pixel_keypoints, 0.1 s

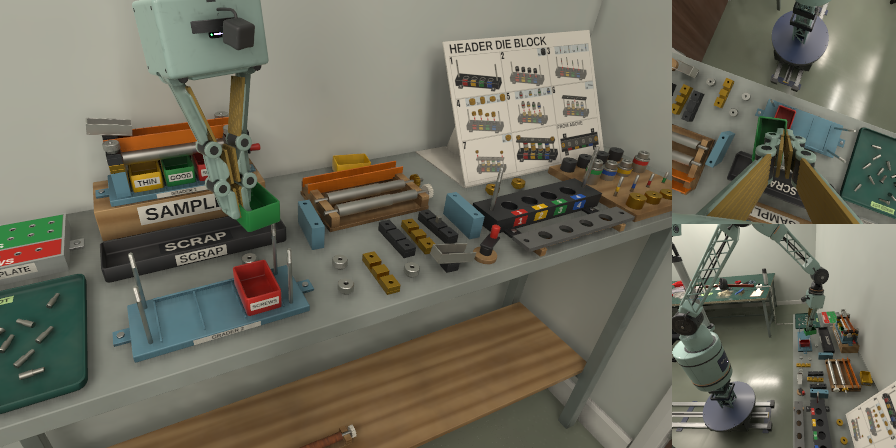R -133 -33 604, 8 90 44, -80 32 -51, 1. Base. Camera 472, 3 -83 -56

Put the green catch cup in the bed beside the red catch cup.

R350357465374496457361501463 B500500500
